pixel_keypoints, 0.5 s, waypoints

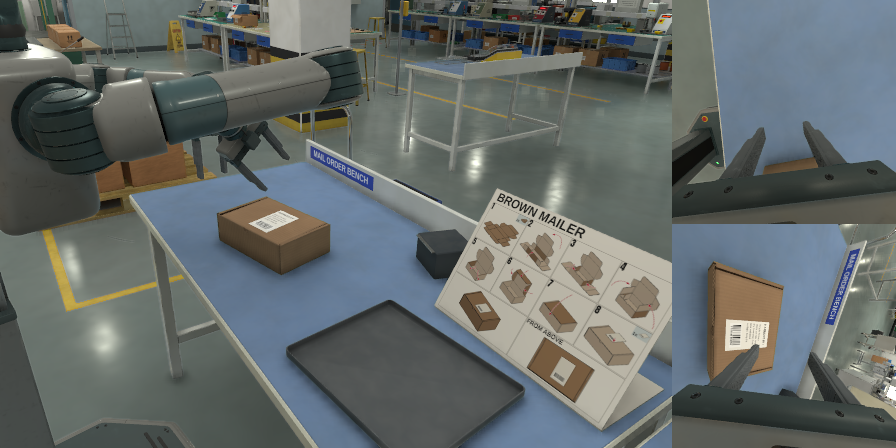R -163 -137 1332, 43 49 76, 54 -81 22, 91. L -376 -159 1570, -1 90 43, 73 -28 62, 70. Base. Camera 684, 1 -90 -43

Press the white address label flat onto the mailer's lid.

R410375498424442498448395497 L373363500 B500500500
